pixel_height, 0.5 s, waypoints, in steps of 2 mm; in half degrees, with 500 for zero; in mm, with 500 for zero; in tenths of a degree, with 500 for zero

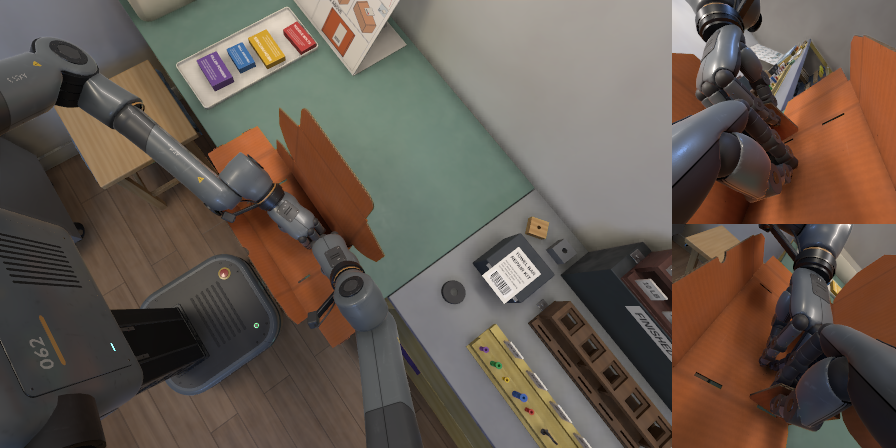R 24 761 101, 7 100 5, -45 -1 89, 0, tips 15 35 123, 24 49 123, 6 50 122, -13 52 121. L -23 798 146, 32 92 -22, -74 39 55, 0, tips 14 -46 120, 24 -53 126, 6 -55 126, -13 -51 121. Base. Camera 1595, 5 97 23, 100 -6 0

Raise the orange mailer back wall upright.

R328260411497502497500t503516495i499494497m500497500r500499500 L288218411506493510501t503488496i499511495m500505497r500499500 B500500500
